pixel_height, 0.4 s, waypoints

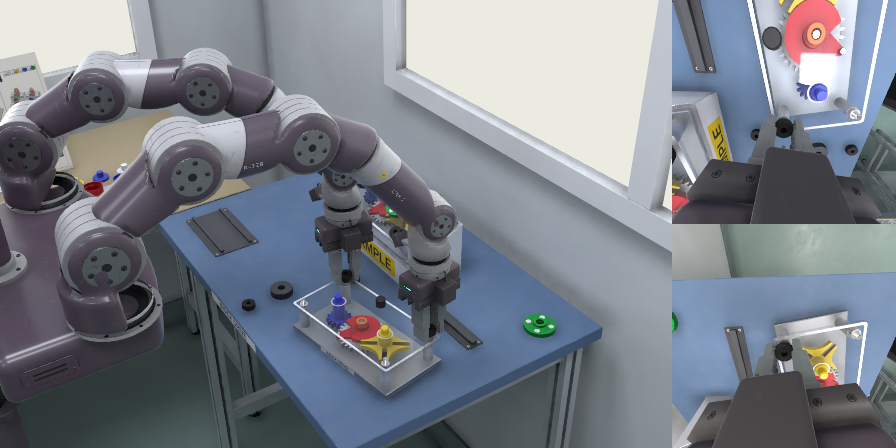R 115 917 1103, 0 100 0, -77 0 -63, 24. L -24 919 1268, -1 100 -2, -93 -2 -36, 24. Base. Camera 998, -2 54 84, 100 4 0

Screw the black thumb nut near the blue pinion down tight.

R427327081500603500476 L345273079500602497476 B500500500
